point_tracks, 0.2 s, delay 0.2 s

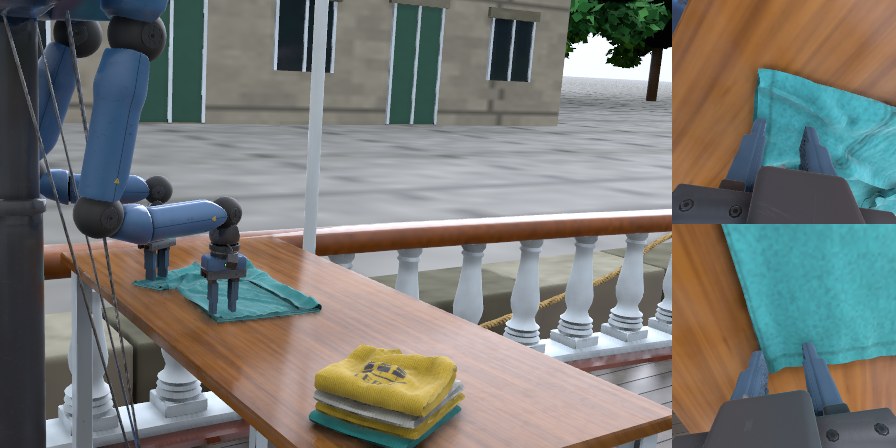R -264 193 1924, -6 98 19, 87 -5 49, 36. L -470 131 2166, -6 98 20, 48 -15 86, 36. Base. Camera 612, 6 -98 -20
0: (223.1, 255.7, 1.901)
1: (210.0, 306.9, 1.910)
2: (232.7, 304.6, 1.938)
10: (156.3, 228.2, 2.143)
11: (162.8, 270.8, 2.190)
12: (148.6, 275.1, 2.142)
base: (0.000, 0.000, 0.000)

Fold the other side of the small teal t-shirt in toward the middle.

0: (223.1, 260.6, 1.901)
1: (210.1, 311.8, 1.911)
2: (232.9, 309.5, 1.938)
10: (156.5, 233.4, 2.145)
11: (162.6, 276.0, 2.193)
12: (148.4, 280.2, 2.144)
